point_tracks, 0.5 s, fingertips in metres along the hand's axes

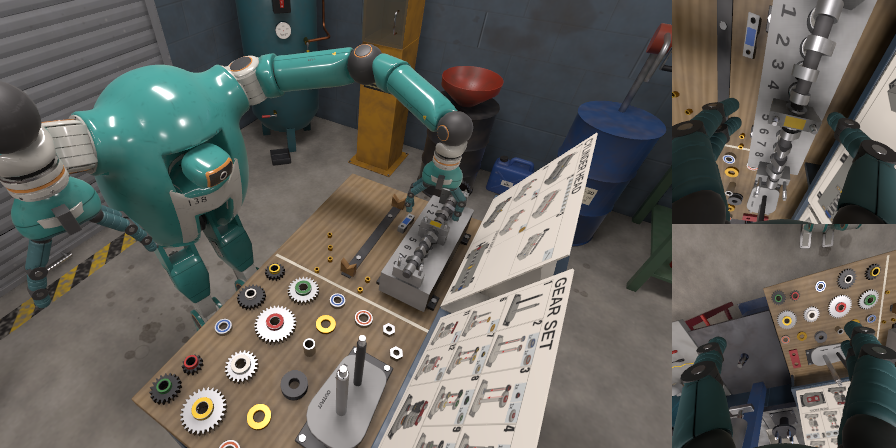R -341 61 542, 0 72 70, 69 -51 52, 126, tips 0 -75 146, 12 74 147, -12 74 147. L 246 -35 964, -1 70 71, 94 26 -24, 98, tips 0 58 146, 12 -57 147, -12 -57 147. Base. Camera 1629, 1 -72 -70
0: (53.2, 202.4, 0.459)
1: (40.7, 296.9, 0.504)
2: (144.9, 238.7, 0.581)
3 thumb: (0.000, -0.075, 0.146)
4 index: (0.012, 0.074, 0.147)
5 middle: (-0.012, 0.074, 0.147)
10: (442.1, 171.4, 0.878)
11: (455.5, 215.0, 0.950)
12: (409.1, 203.3, 0.978)
13 thumb: (0.000, 0.058, 0.146)
14 index: (0.012, -0.057, 0.147)
15 middle: (-0.012, -0.057, 0.147)
base: (0.000, 0.000, 0.000)

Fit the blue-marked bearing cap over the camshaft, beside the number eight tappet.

0: (53.9, 202.0, 0.459)
1: (41.2, 296.4, 0.505)
2: (145.3, 238.4, 0.581)
10: (425.2, 157.7, 0.956)
11: (432.5, 186.2, 1.065)
12: (401.4, 202.3, 1.015)
13 thumb: (0.000, 0.058, 0.145)
